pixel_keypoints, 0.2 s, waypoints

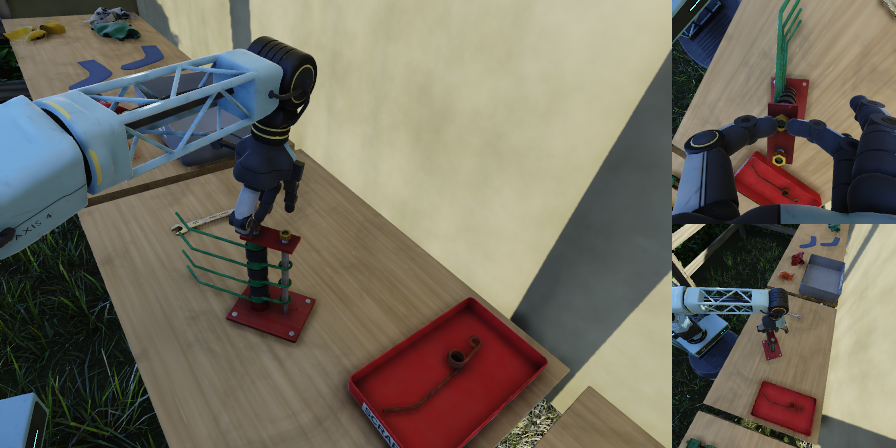R -148 -2 732, -24 77 59, 29 -52 80, 11, tips 0 -21 159, 30 94 176, 0 13 160, -30 94 176. Base. Camera 716, 9 -76 -64

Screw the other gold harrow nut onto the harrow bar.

R428414500414504497424489503t500499500i500500500m500502500r500500500 B500500500
